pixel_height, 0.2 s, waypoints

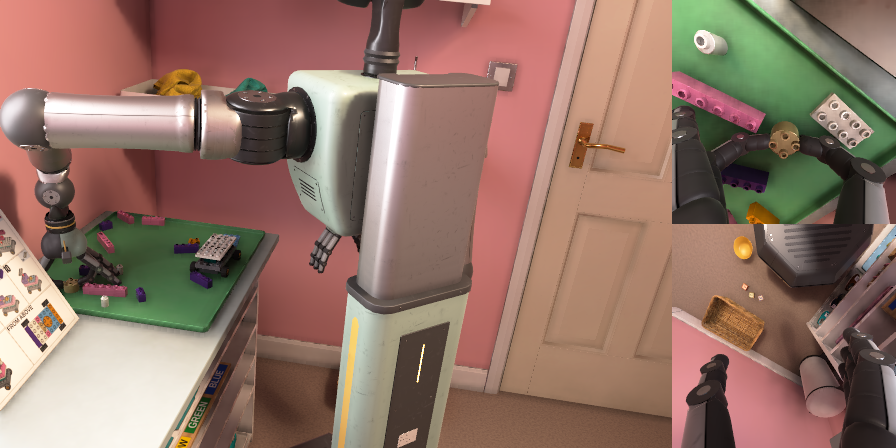R 75 708 1414, 0 100 0, -85 0 -52, 126, tips 0 -75 145, 23 74 147, 0 74 147, -23 74 147. L -542 701 1154, 5 100 3, -92 6 -39, 26, tips 0 23 128, 23 -97 134, 0 -21 129, -23 -97 134. Base. Camera 716, 3 39 92, 100 -9 0

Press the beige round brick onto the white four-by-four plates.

R339258008500500500500 L072281026500500500485t500485492i500507505m500522487r500507505 B500500500
